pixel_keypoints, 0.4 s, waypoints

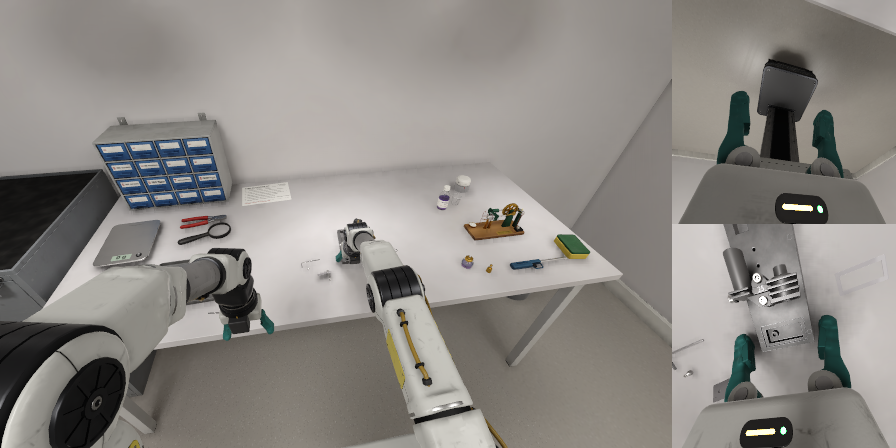R 51 112 999, -5 43 90, 99 -7 8, 72. L -183 222 618, 0 77 64, 99 -11 13, 72. Camera 1493, 0 -77 -64

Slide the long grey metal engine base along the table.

R518528499504549500524546499 L400603499
